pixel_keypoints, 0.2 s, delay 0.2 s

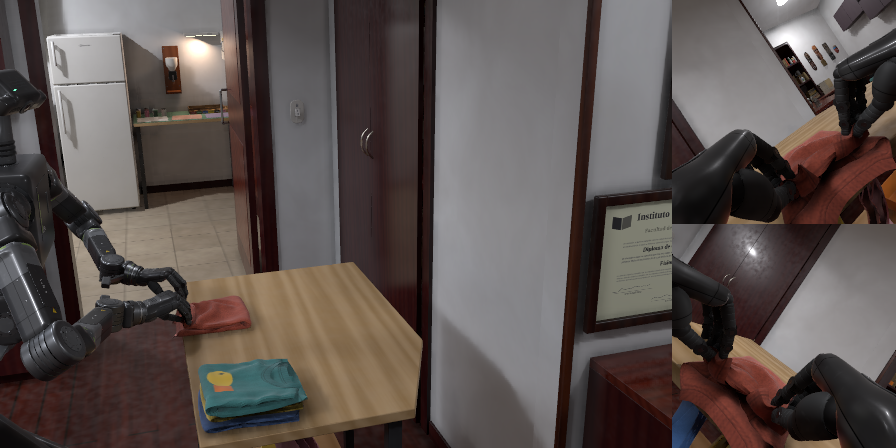R -411 252 1885, 47 58 67, 60 -77 24, 0, tips 15 43 125, 22 55 127, 2 49 125, -13 47 122, -28 49 109. L -446 218 2002, 65 76 7, -75 61 27, 0, tips 17 -45 122, 22 -59 126, 4 -54 125, -13 -50 121, -27 -52 109. Base. Camera 834, -3 -95 -30

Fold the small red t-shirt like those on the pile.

R317605500341649499351629502t499482499i498515499m502519500r500520500l500520500 L315566500337620501349605498t498521502i499489499m500485500r500484500l500482500
